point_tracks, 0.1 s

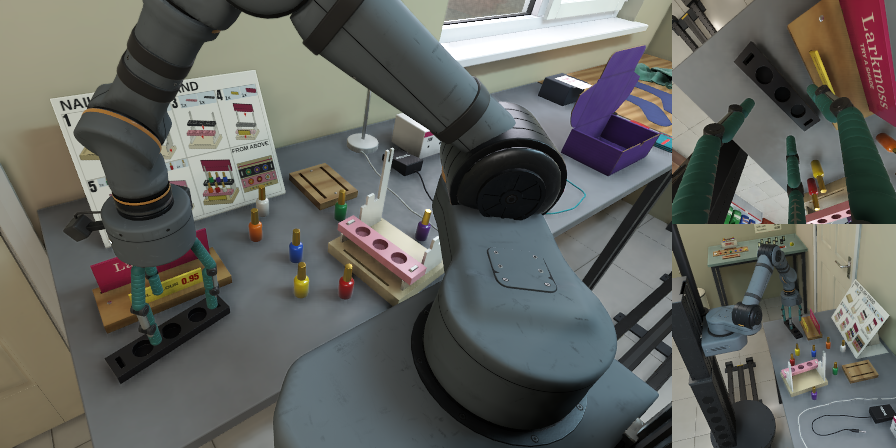R -243 127 619, -7 76 64, -72 -48 49, 91. Base. Camera 582, 8 -77 -64
0: (158.1, 249.8, 0.542)
1: (194.5, 329.7, 0.592)
2: (155.4, 286.6, 0.647)
base: (0.000, 0.000, 0.000)

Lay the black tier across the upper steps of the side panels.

0: (155.1, 261.7, 0.544)
1: (191.0, 340.5, 0.594)
2: (152.0, 296.5, 0.648)
